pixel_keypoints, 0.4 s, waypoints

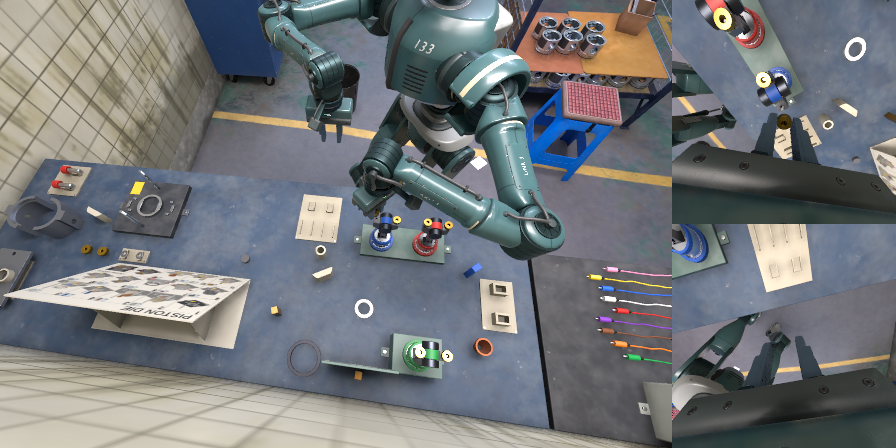R -12 -240 830, 4 42 91, -99 -11 9, 32. L 97 -33 747, 5 42 91, -77 59 -23, 20. Base. Camera 1697, -4 -41 -91

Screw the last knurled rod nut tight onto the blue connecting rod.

R492318500 L542442505534486506544474503 B500500500
